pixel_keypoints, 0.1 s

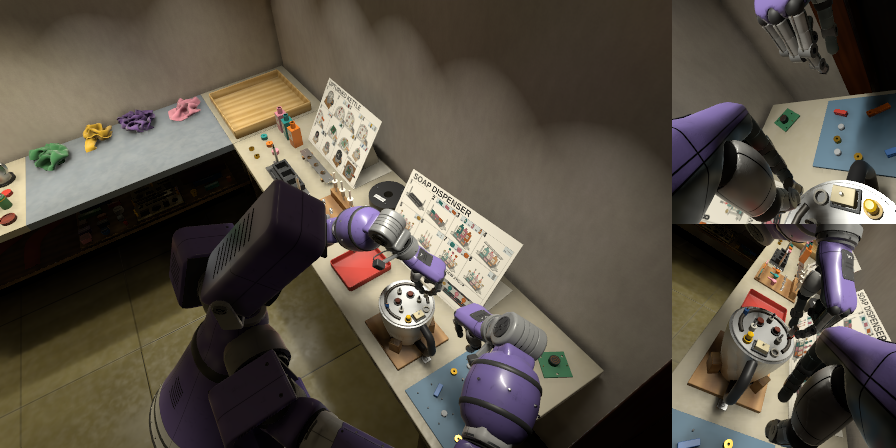R 291 262 928, 11 67 74, -33 -68 66, 10, tips 15 29 124, 15 65 126, 7 43 74, -10 40 66. L 232 171 1050, 11 67 73, -93 -19 32, 0, tips 15 -36 124, 16 -57 125, 6 -44 64, -10 -43 57. Base. Camera 1151, -11 -67 -74

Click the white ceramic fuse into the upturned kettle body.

R634631500632682498622661503t500500500i501499500m500500500r500500500 L593569517584608517595612514t501493498i501507497m500500500r500500500 B500500500
